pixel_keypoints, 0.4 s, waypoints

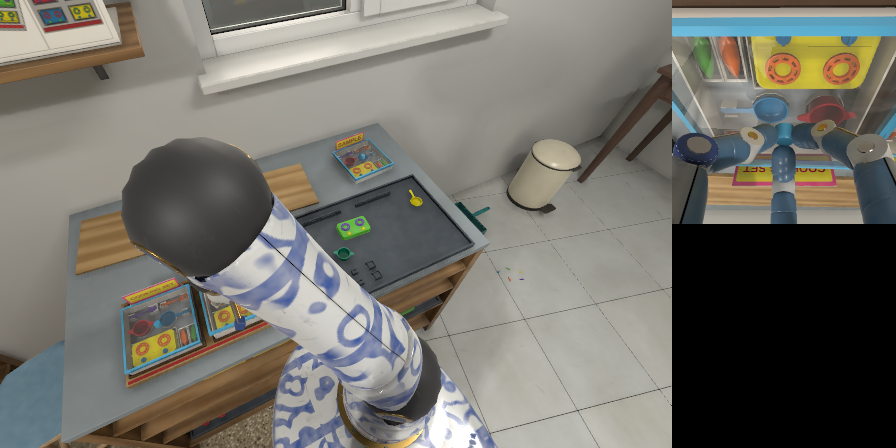R -242 152 755, -15 31 94, -98 -15 -11, 8, tips 0 -14 145, 13 8 145, -6 3 142. Base. Camera 781, 0 -61 -79

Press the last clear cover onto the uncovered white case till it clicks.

R389584502403595501394593502t500504498i497494497m497502501 B500500500
